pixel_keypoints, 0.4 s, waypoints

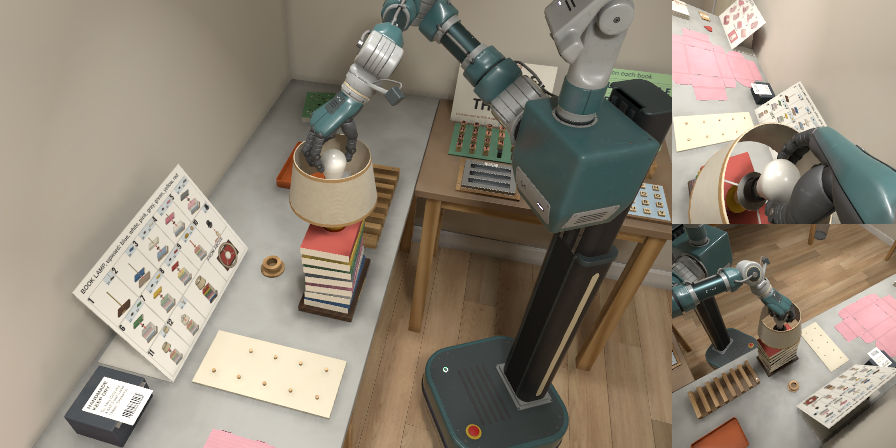R -5 -129 1078, 3 73 69, -91 29 -28, 48, tips 14 15 124, 24 78 125, 6 79 125, -10 43 56, -22 41 51. Base. Camera 1054, -1 -72 -69

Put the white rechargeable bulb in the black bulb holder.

R496329500511403493484407506t504520497i498489499m500490498r500499500l500500500 B500500500
